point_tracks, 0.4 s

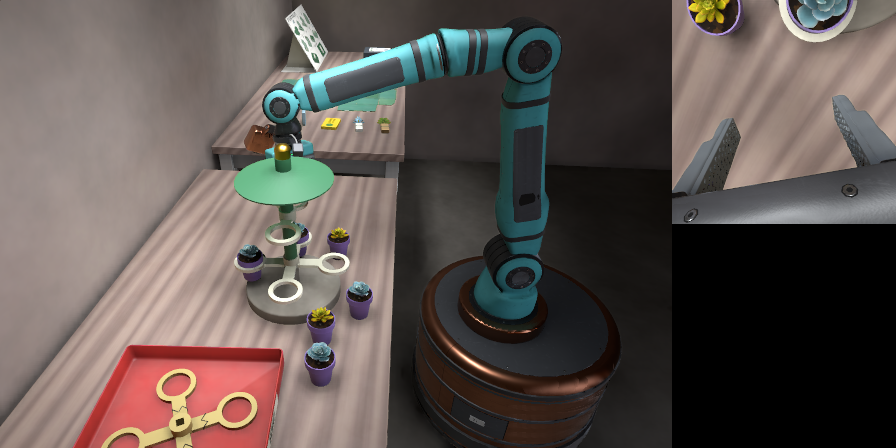R -103 -81 1181, 9 89 45, -83 32 -46, 78. Base. Camera 747, -1 -83 -56
0: (287.8, 145.2, 1.127)
1: (310.7, 185.5, 1.203)
2: (277.2, 196.5, 1.158)
base: (0.000, 0.000, 0.000)

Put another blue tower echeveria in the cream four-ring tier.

0: (330.8, 147.8, 1.085)
1: (339.9, 182.1, 1.191)
2: (310.9, 195.6, 1.136)
